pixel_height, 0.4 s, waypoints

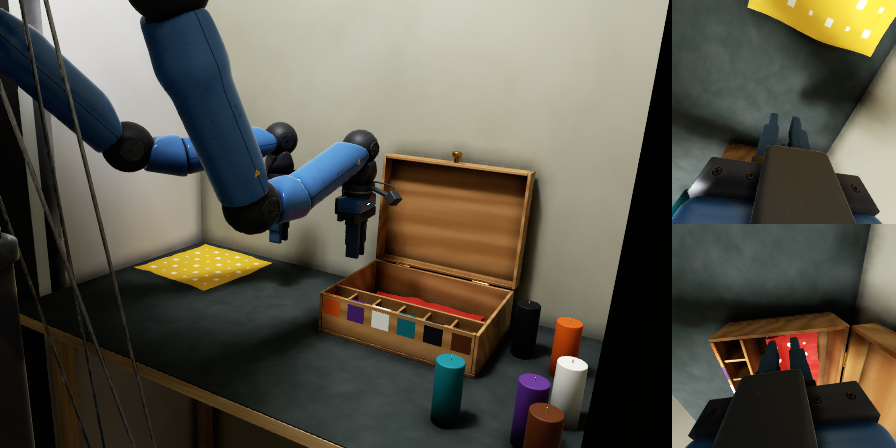R 58 388 1173, 0 100 0, 44 0 90, 18. L -116 389 1257, 0 100 0, 43 0 90, 18. Base. Camera 527, 1 27 96, 100 -4 0

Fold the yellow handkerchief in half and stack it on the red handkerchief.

R337246139500502500504 L264232138500502500504 B500500500
